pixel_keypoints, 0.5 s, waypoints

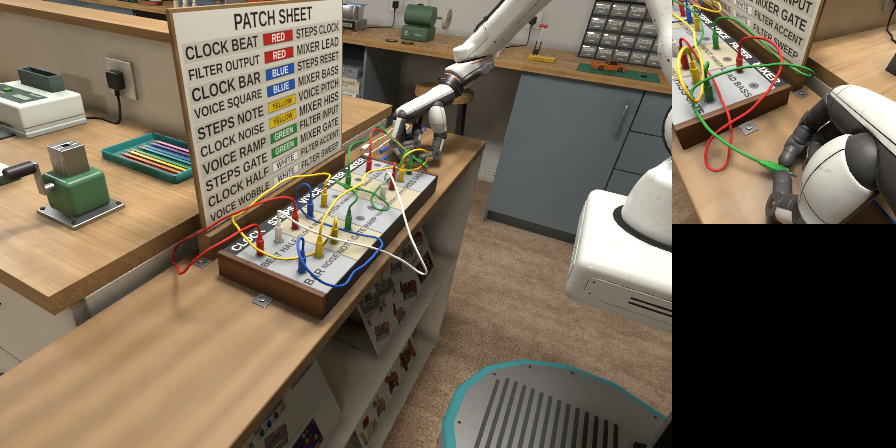R 189 -142 1064, -3 99 11, -99 -2 -10, 0, tips 25 52 155, 26 78 157, 9 62 95, -14 58 85, -30 57 77. Base. Camera 421, 6 -86 -51

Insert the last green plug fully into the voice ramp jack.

R575330510581405514571407509t500504498i500495498m500501497r500501497l500501498 B500500500
